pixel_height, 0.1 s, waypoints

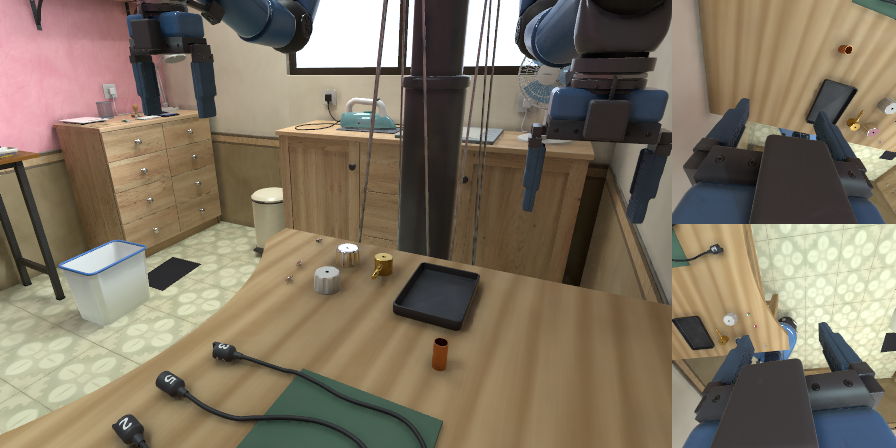R -234 61 615, 0 100 0, -92 0 40, 94. L 272 153 426, 0 100 0, -92 0 40, 94. Camera 348, -1 38 93, 100 2 0

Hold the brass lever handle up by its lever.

R179116274500500500500 L577213182500500500500
